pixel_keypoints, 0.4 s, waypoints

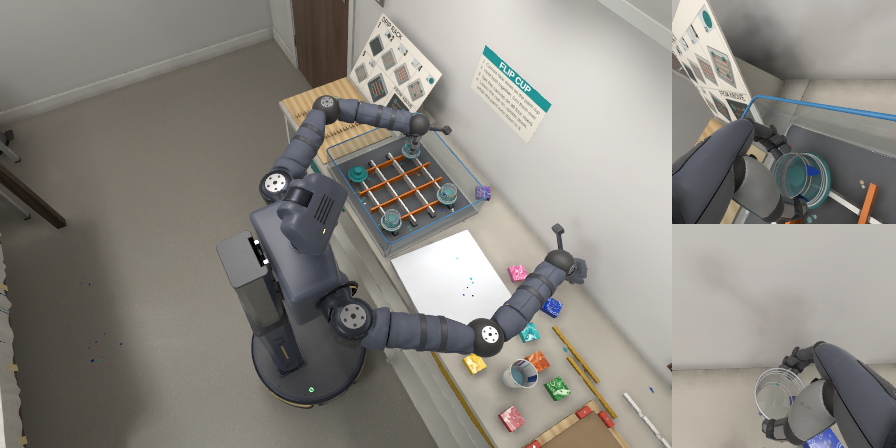R 713 143 1287, 0 24 97, 100 4 -2, 58, tips 15 10 125, 24 84 126, 6 83 125, -10 40 59, -22 40 53. L 295 -315 1558, -4 51 86, -13 85 -51, 57, tips 15 -5 125, 24 -77 126, 7 -76 126, -10 -42 58, -22 -41 52. Base. Camera 1274, 0 -50 -87

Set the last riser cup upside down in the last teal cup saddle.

R754543439714540443733546450t500506500i500497500m500497499r500502498l500500499 L583337487576385486576359490t500499500i500490500m500488500r500504505l501502507 B500500500
